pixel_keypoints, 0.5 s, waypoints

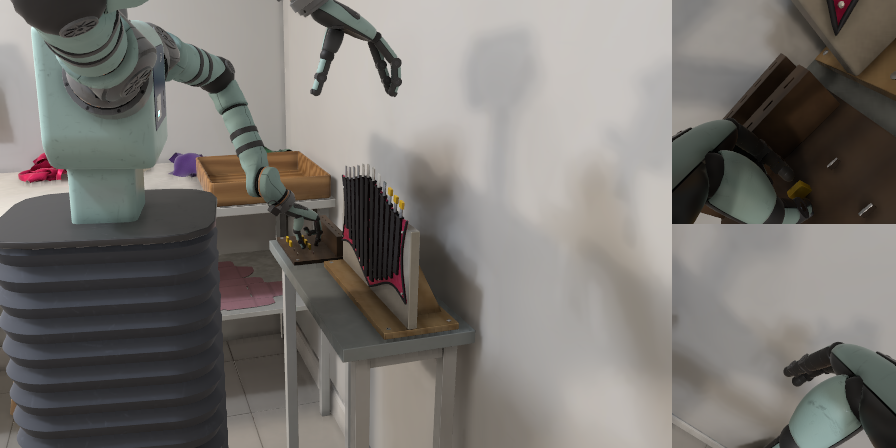R 24 -180 916, 0 96 30, 99 -4 14, 81, tips 13 -10 103, 18 89 104, 3 90 105. L -67 49 1766, 9 94 32, -94 19 -29, 11, tips 13 -23 105, 13 -56 106, 6 -36 62. Base. Camera 581, 0 -96 -29

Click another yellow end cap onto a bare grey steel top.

Rt500500500 L468460500469528501477526499t499491500i501512500m500500500 B500500500
